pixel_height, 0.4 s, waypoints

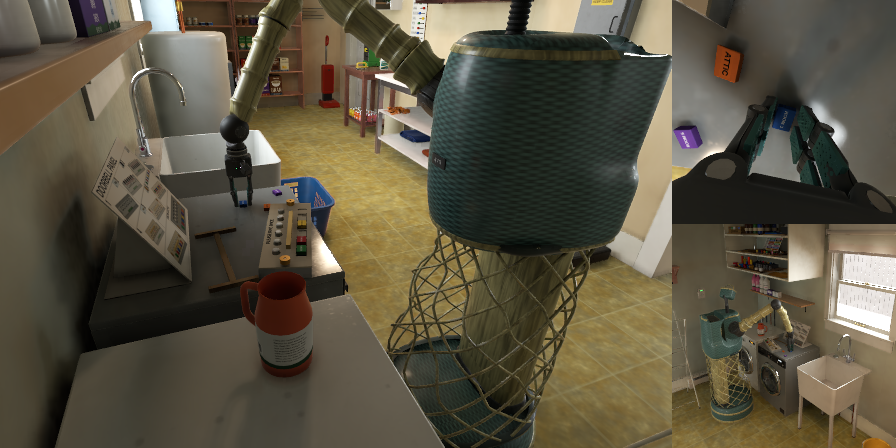R -305 546 1190, 0 100 1, -97 0 -24, 30. Base. Camera 573, 0 47 88, 100 -1 0

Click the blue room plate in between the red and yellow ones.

R242197027500499500470 B500500501
